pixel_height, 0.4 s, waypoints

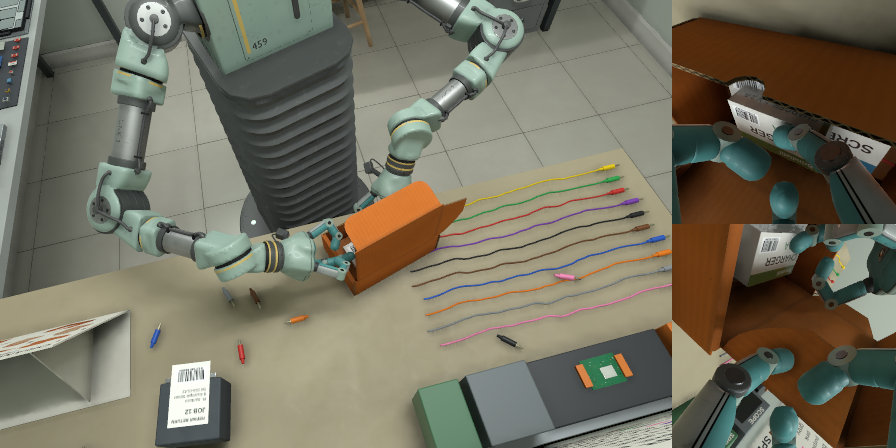R -29 812 381, 86 47 20, 46 -88 11, 9, tips 0 0 147, 16 10 108, -16 9 108. L 44 886 479, -25 83 -50, 38 56 74, 9, tips 0 -1 146, 16 -10 108, -16 -9 108. Base. Camera 944, -6 87 49, 100 7 0

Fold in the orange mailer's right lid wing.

R362254133501543502501t500502500i501499500m500500500 L380230046502500500518t500529509i500500500m500500500 B500500500
